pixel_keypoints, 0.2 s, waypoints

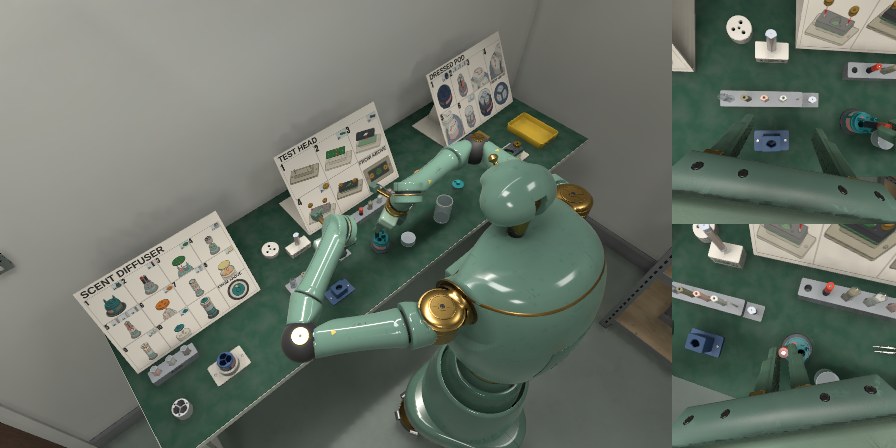R 134 9 1393, -31 46 83, 39 -74 55, 13. L -14 82 1306, -11 32 94, 89 -39 23, 80. Base. Camera 2090, -6 -60 -79

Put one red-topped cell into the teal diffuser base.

R558475502541506503544498500 L499523500 B500500500
